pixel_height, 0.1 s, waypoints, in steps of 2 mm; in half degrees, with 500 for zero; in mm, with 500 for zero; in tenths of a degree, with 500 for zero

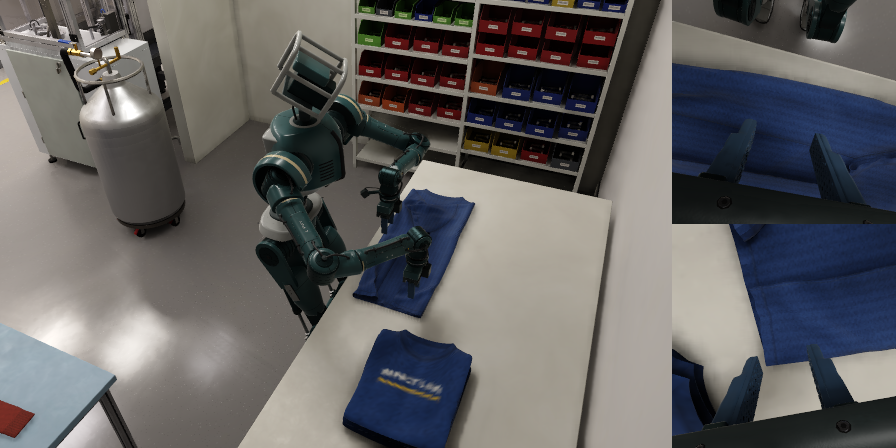R 209 1266 1230, -1 100 0, 41 1 91, 44. L 146 1244 1525, -1 100 0, 41 0 91, 53. Base. Camera 2156, -2 63 78, 100 3 0

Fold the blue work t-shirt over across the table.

R413289444500499500500 L384229456499500500500 B500500500
